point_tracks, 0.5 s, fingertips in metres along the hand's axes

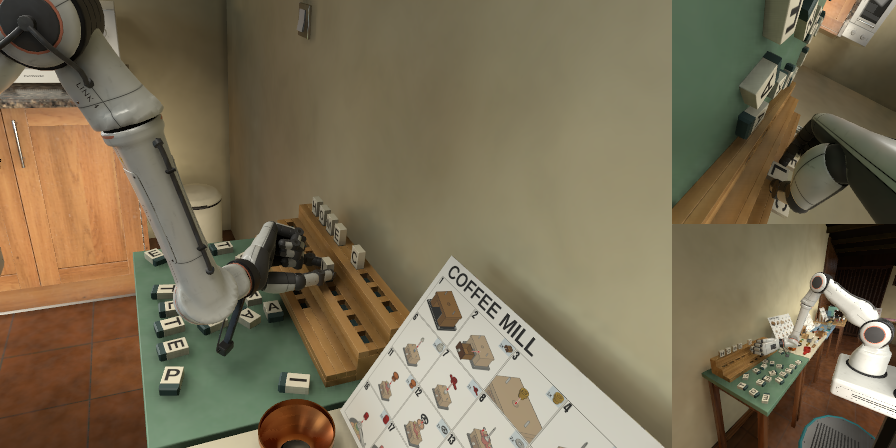R -30 86 994, 88 7 47, -39 -44 81, 12, tips 22 43 176, 22 89 178, 10 64 89, -14 61 80, -31 59 72. Base. Camera 620, 8 -89 -46
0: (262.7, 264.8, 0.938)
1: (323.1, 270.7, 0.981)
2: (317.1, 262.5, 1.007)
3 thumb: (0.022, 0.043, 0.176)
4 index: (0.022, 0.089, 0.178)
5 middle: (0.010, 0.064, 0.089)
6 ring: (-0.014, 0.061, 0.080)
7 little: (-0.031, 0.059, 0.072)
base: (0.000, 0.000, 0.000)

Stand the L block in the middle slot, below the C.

0: (262.8, 265.6, 0.937)
1: (323.6, 272.1, 0.979)
2: (316.9, 262.8, 1.008)
3 thumb: (0.022, 0.040, 0.176)
4 index: (0.022, 0.092, 0.177)
6 ring: (-0.014, 0.061, 0.079)
